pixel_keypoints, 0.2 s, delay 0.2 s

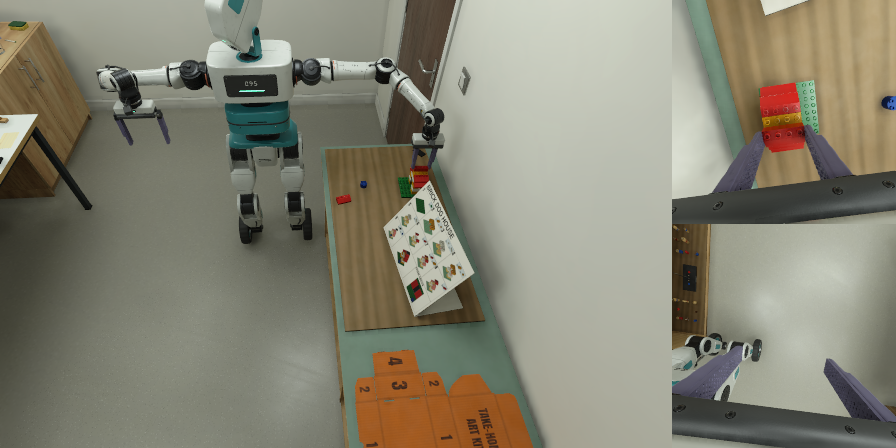R -722 -323 1511, -3 62 78, -100 6 -8, 128. L 383 -262 1755, -3 62 78, -100 1 -5, 62. Base. Camera 1336, 3 -62 -78

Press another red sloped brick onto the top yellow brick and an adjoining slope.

R302336500333373500294376500 L588389513575419513589419513
